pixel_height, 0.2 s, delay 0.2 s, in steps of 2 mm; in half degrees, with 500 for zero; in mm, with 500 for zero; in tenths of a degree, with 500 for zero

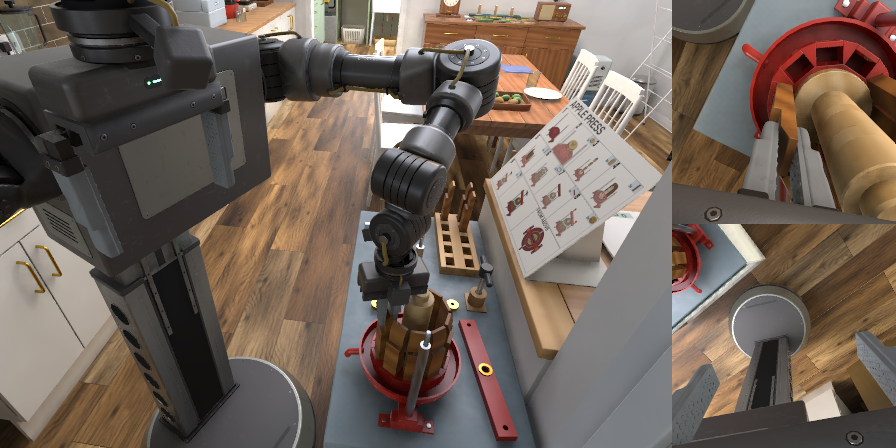R -139 186 279, 0 100 0, -53 0 -85, 110. L 103 557 469, 0 100 0, 98 0 18, 11. Base. Camera 1502, 1 60 80, 100 -1 0

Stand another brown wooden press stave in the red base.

R171201658 L386318469500500500489 B500500500
